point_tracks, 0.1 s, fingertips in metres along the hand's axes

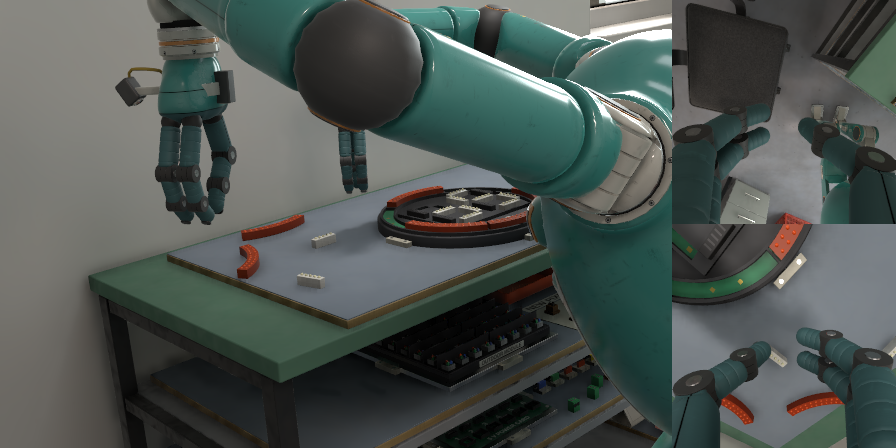R 33 -70 1480, 8 97 21, -6 22 -97, 21, tips 0 -20 145, 12 19 146, -12 19 147. L -133 -21 933, 7 97 23, 35 -24 91, 24, tips 0 21 145, 12 -20 146, -12 -20 146. Base. Camera 463, -9 -96 -27
0: (349.4, 104.9, 1.455)
1: (355.7, 177.4, 1.501)
2: (354.8, 181.8, 1.460)
3 thumb: (0.000, -0.020, 0.145)
4 index: (0.012, 0.019, 0.146)
5 middle: (-0.012, 0.019, 0.147)
10: (192.3, 83.6, 0.906)
11: (214.5, 198.0, 0.953)
12: (193.8, 207.4, 0.913)
13 thumb: (0.000, 0.021, 0.145)
14 index: (0.012, -0.020, 0.146)
15 middle: (-0.012, -0.020, 0.146)
base: (0.000, 0.000, 0.000)

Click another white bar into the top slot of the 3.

0: (338.5, 111.7, 1.463)
1: (343.7, 183.8, 1.508)
2: (346.7, 187.9, 1.468)
5 middle: (-0.012, 0.019, 0.146)
10: (192.3, 83.6, 0.906)
11: (214.4, 198.0, 0.953)
12: (193.9, 207.4, 0.914)
